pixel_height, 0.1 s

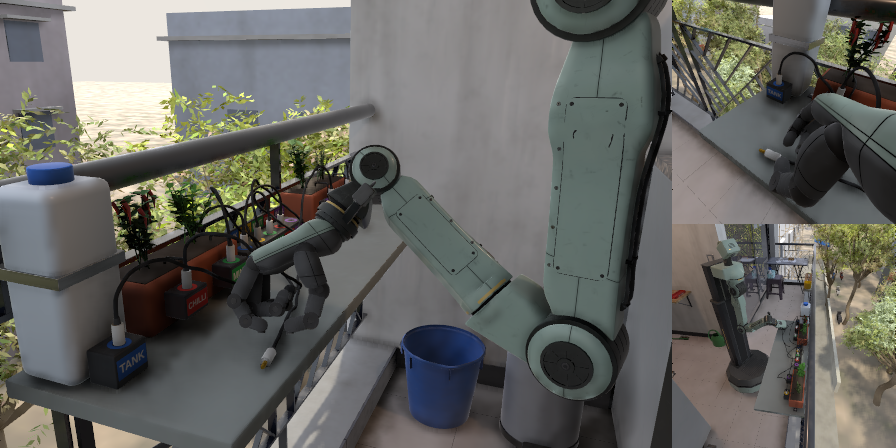R -77 342 639, -5 87 -49, -100 0 9, 9, tips 22 36 129, 24 77 131, 8 52 89, -13 48 80. Base. Camera 371, 0 28 96, 100 0 0

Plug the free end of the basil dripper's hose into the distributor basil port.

R273341022501500500500t500500500i500500500m500500499r500500500 B500500500
